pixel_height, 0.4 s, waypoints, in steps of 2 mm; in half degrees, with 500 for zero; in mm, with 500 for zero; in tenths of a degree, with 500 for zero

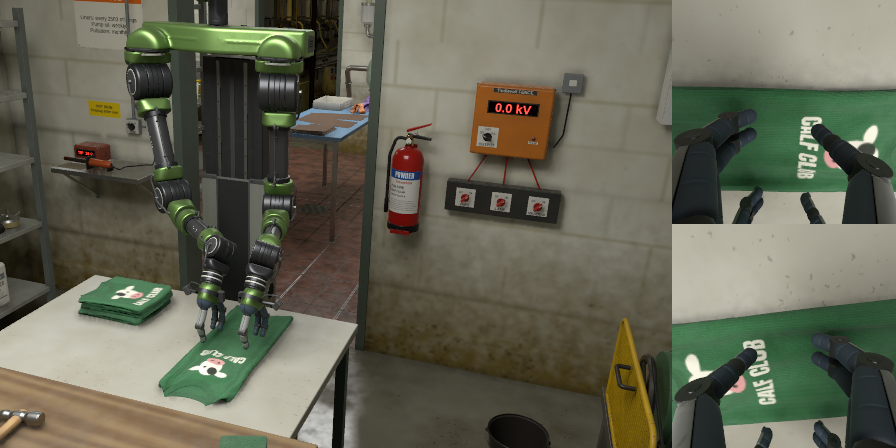R -323 913 1618, -1 100 0, 31 0 95, 59, tips 0 -39 145, 12 38 147, -12 38 147. L -196 906 1578, 0 100 0, -36 0 -93, 60, tips 0 39 145, 12 -38 147, -12 -38 147. Base. Camera 1768, 1 33 94, 100 -4 0

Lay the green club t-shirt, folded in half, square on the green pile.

R210338414500499500501t500500500i500501500m500500500 L252346415500495500501t500500500i500500500m500499500 B500500500
